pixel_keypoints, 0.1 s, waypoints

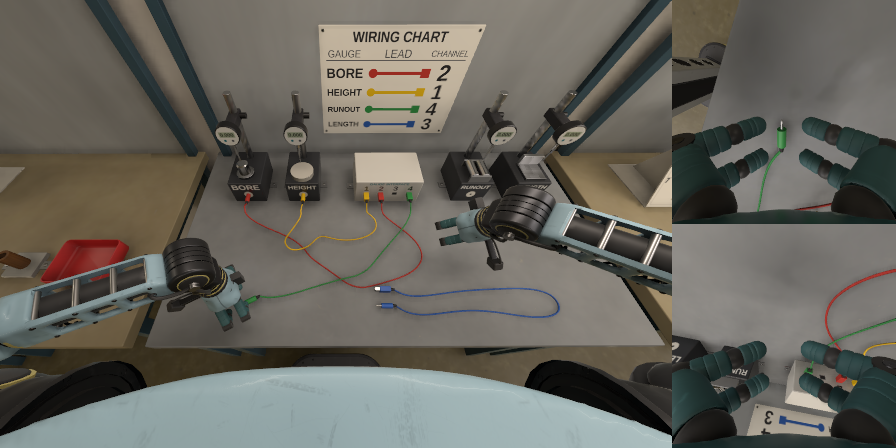R 301 16 591, 7 14 99, -98 20 4, 29, tips 19 -23 109, 19 22 109, -19 23 109, -19 -23 109. L -237 184 575, -1 54 84, -47 -75 47, 30, tips 19 23 109, 19 -23 109, -19 -23 109, -19 23 109. Base. Head 0 57. Camera 618, 0 -54 -84

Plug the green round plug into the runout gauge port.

R648498501632505501609513501t500500500i500501500m500500500r500500500 L381592504397602503403629503t500500500i500500500m500500500r500500500 B500500500 E499500
